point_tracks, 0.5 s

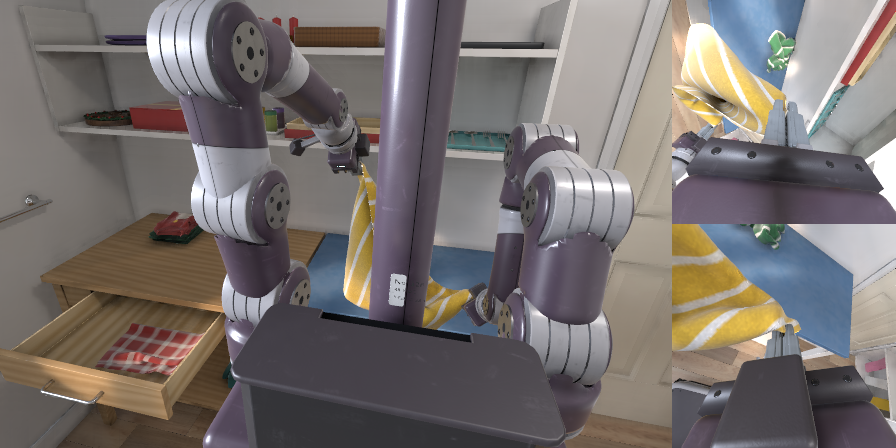R 339 188 879, 16 18 97, 84 -53 -4, 5. L 46 -124 811, 29 29 91, 10 -96 28, 6. Base. Camera 1537, 1 -91 -42
0: (490.3, 304.2, 0.762)
1: (473.0, 305.0, 0.879)
2: (482.0, 299.5, 0.878)
10: (340.7, 139.2, 0.702)
11: (356.3, 161.1, 0.815)
12: (355.3, 172.2, 0.807)
base: (0.000, 0.000, 0.000)

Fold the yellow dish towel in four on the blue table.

0: (480.5, 313.6, 0.776)
1: (462.8, 311.9, 0.894)
2: (471.0, 307.1, 0.894)
10: (340.8, 139.2, 0.701)
11: (356.4, 161.0, 0.814)
12: (355.4, 172.2, 0.807)
